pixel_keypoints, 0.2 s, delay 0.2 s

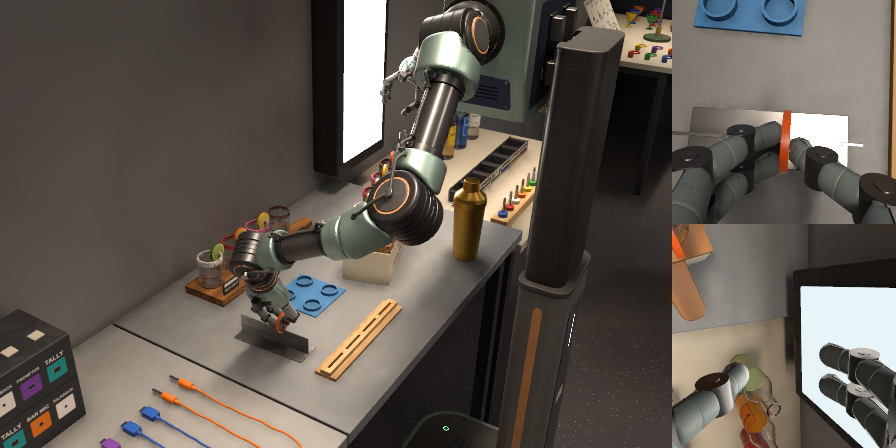R 168 -332 2007, -40 66 64, -75 -64 19, 47, tips 0 -33 146, 12 32 147, -12 32 147. L -116 195 1496, 16 58 80, 88 29 -38, 2, tips 0 10 145, 12 -8 146, -12 -9 146. Base. Camera 970, 0 -88 -48

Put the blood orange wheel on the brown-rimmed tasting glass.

R579269500569332499549308500t500500500i500500500m500500500 L430548522447596521440592520t500495498i500504498m500504498 B500500500
